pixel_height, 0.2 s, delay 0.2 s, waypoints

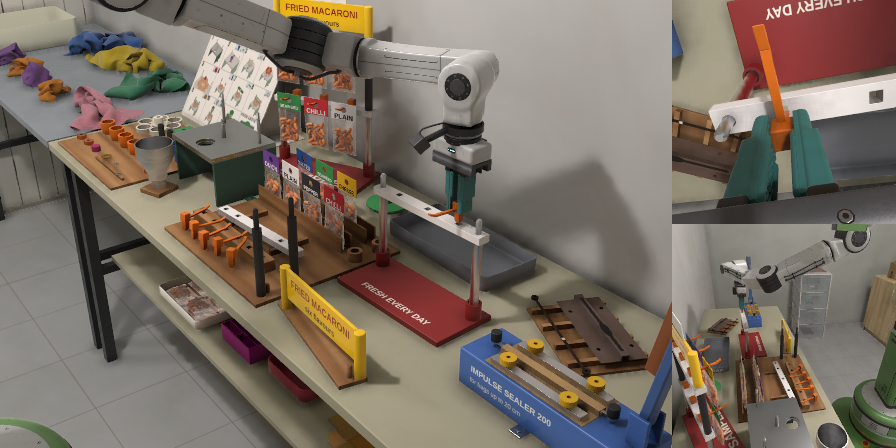R 204 656 1343, 0 100 -1, -61 0 79, 16. Base. Camera 882, -1 46 89, 100 2 0

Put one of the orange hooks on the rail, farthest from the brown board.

R458214204501500500484 B500501500
